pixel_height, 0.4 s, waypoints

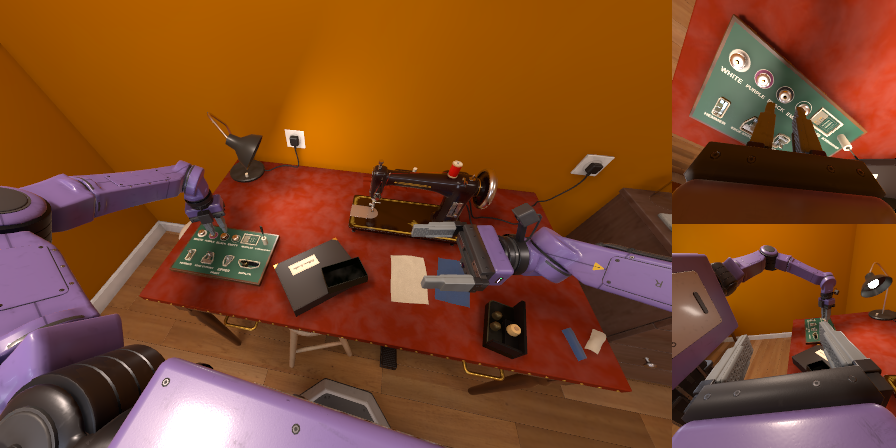R 155 361 226, -100 7 4, 4 -1 100, 94. L -383 618 484, 1 100 -1, 95 0 30, 26. Base. Camera 694, 0 78 63, 100 0 0

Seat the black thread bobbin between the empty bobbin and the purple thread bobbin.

R423253332 L211217127500500500500 B500500500
